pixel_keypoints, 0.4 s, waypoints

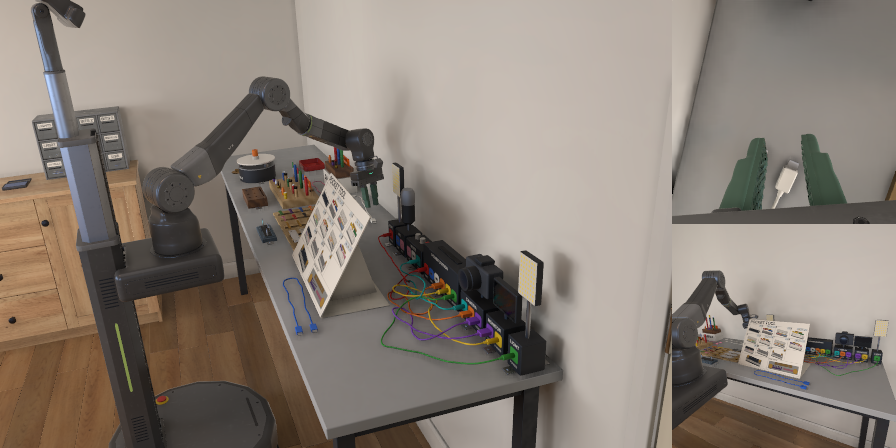R 125 -74 2131, 18 96 21, -80 27 -54, 26. Base. Camera 1619, -7 -93 -37

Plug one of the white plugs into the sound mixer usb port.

R530422532539470527527473535 B500500500
